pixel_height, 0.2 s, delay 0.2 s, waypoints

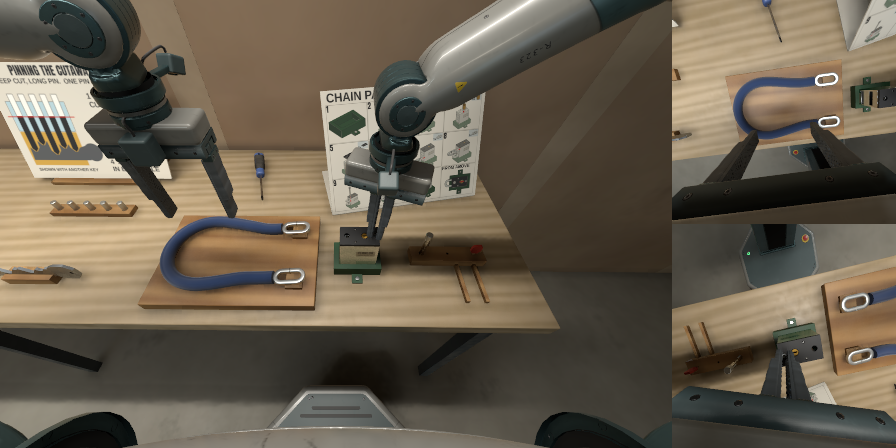R 81 401 316, -1 100 0, -93 -1 37, 7. L -233 319 300, 0 100 0, 100 0 0, 96. Base. Head 0 50. Camera 518, 0 77 64, 100 0 0

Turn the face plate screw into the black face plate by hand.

R375230117500598499493 L199208199 B500500501
